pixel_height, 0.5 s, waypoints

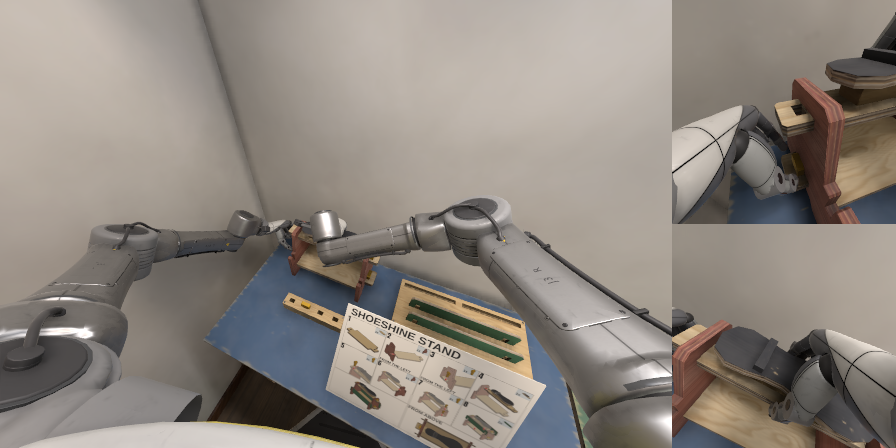R -23 625 530, -13 99 6, 42 0 91, 52, tips 13 16 134, 25 84 135, 6 84 135, -11 85 131. L -169 712 594, 47 86 -20, -40 0 -92, 24, tips 14 -22 134, 17 -78 136, 7 -47 76, -11 -44 68. Base. Camera 804, 0 71 70, 100 0 0

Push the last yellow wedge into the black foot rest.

R328240180500500500485t501531493i499484497m500490497r500496500 L285245125505469486499t501498501i500500500m499500503r500500503 B500500500
